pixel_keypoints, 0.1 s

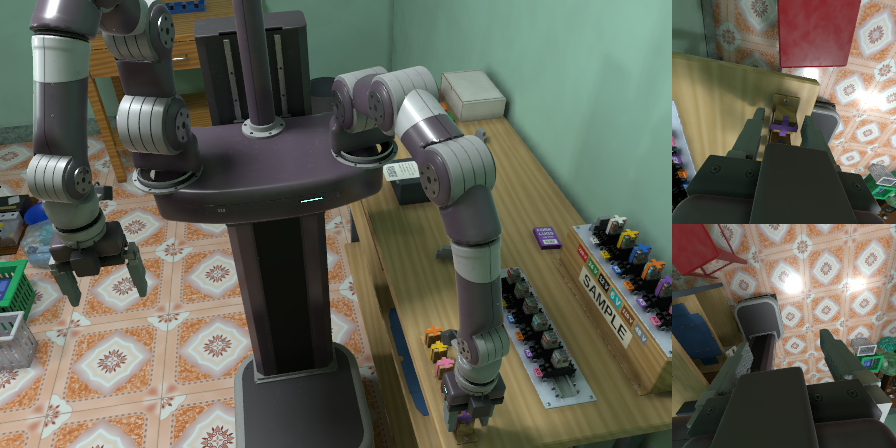R -364 107 912, 3 76 65, -99 13 -10, 94. L 235 351 1028, 3 76 65, -99 13 -10, 52. Base. Camera 985, -3 -76 -65

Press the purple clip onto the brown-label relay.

R250515500309590500237605500 L636731500619791502636787498 B500500500
